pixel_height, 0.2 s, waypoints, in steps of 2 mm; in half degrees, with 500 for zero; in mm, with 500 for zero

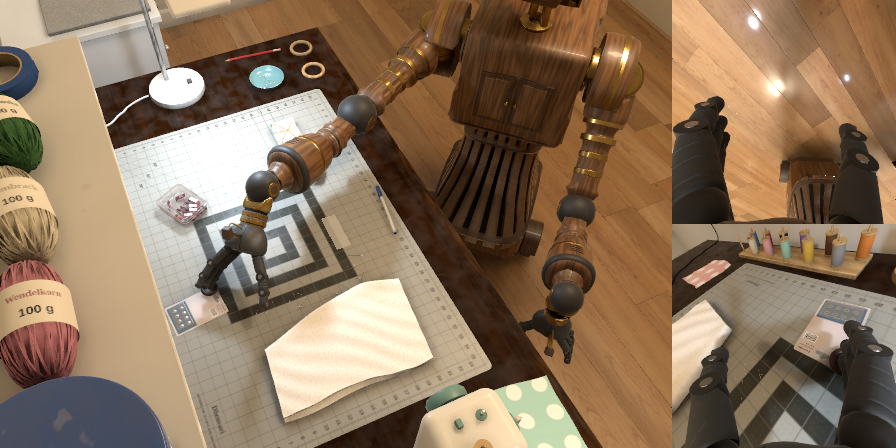R -228 1194 695, -26 51 -82, -91 16 39, 126, tips 0 -76 145, 23 74 147, 0 74 147, -23 74 146. L 521 1504 718, 0 100 0, -93 0 36, 126, tips 0 76 145, 23 -74 147, 0 -74 147, -23 -74 147. Camera 1994, 0 81 59, 100 1 0

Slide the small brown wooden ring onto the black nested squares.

R234290400500500499500t500500500i500500500m500500500r500500500 L540341245
